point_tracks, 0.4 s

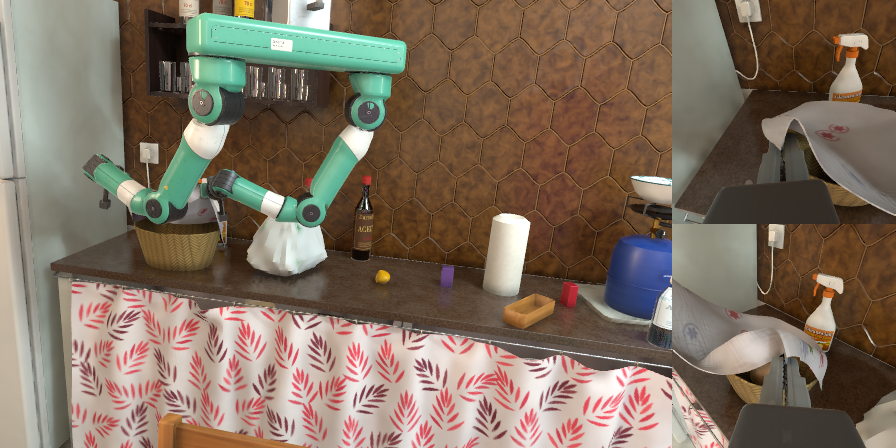R -409 -85 1525, -47 10 88, 88 -6 48, 2. L -658 -110 1549, -9 16 98, 100 5 8, 2. Base. Camera 602, 7 -97 -25
0: (213.8, 189.5, 1.420)
1: (200.4, 195.7, 1.520)
2: (207.5, 195.5, 1.530)
10: (113.7, 178.7, 1.431)
11: (130.6, 188.5, 1.550)
12: (123.5, 188.1, 1.548)
base: (0.000, 0.000, 0.000)

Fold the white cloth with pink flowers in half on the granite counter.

0: (213.8, 175.2, 1.410)
1: (200.6, 182.4, 1.510)
2: (207.3, 182.2, 1.520)
10: (113.1, 164.4, 1.421)
11: (129.8, 175.3, 1.540)
12: (123.2, 174.9, 1.538)
base: (0.000, 0.000, -0.001)
